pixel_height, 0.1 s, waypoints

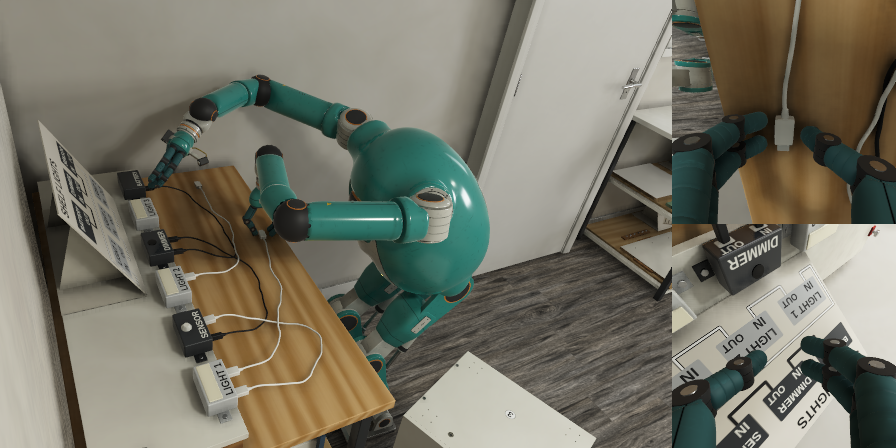R -355 772 1199, -36 50 -79, 42 -67 -61, 29, tips 0 -24 145, 12 23 147, -12 23 147. L -87 960 1295, -1 100 0, -94 -1 -33, 29, tips 0 24 146, 12 -22 147, -12 -22 147. Base. Camera 985, 7 57 82, 99 -13 0

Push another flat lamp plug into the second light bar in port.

R154180213500500500501t500500500i500500500m500500500 L262232016500500500501t500500500i500500500m500500500 B500500500
